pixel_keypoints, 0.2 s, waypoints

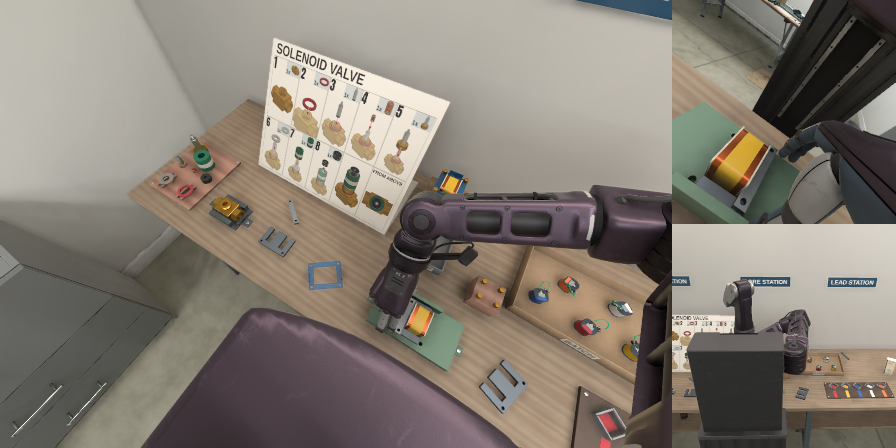R 114 159 478, 13 53 84, -54 75 -39, 66, tips 13 -1 105, 19 76 105, 5 79 105, -8 33 55, -17 32 50. Base. Camera 1234, 0 -49 -87

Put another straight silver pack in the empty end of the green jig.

R579584439580598441561642460t500512500i500489500m500488500r500501500l499500500 B500500500
